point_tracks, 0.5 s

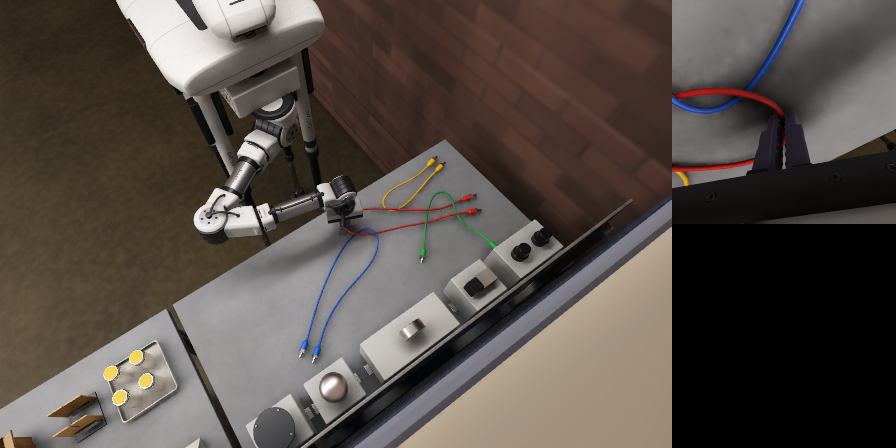R 29 0 1310, 4 42 90, -98 19 -4, 5. Base. Camera 1177, -5 -46 -89
0: (342.8, 206.2, 1.201)
1: (347.4, 222.3, 1.310)
2: (340.0, 223.7, 1.309)
base: (0.000, 0.000, 0.000)

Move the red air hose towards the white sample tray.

0: (341.4, 205.5, 1.192)
1: (345.4, 222.0, 1.300)
2: (339.5, 223.2, 1.300)
